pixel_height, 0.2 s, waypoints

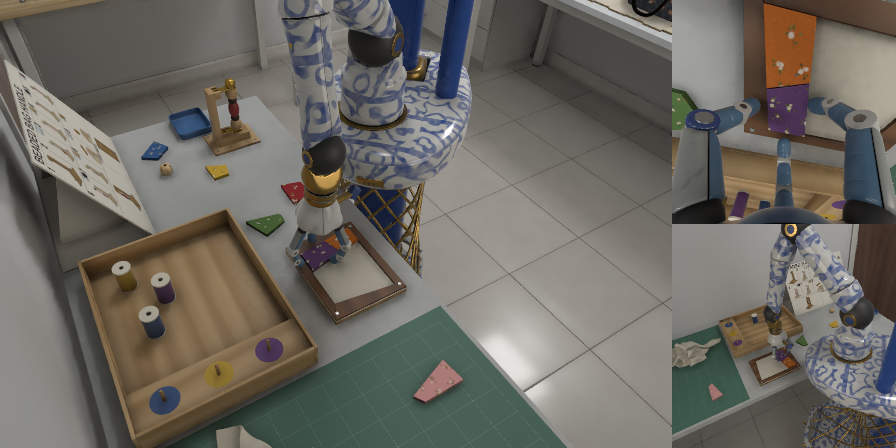R -41 778 715, -8 100 2, 20 4 -98, 62, tips 0 -39 147, 34 20 147, -34 19 147. Base. Camera 808, 0 70 71, 100 0 0

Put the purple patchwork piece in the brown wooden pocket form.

R315249036500500499499t500500500i500500500m501500500
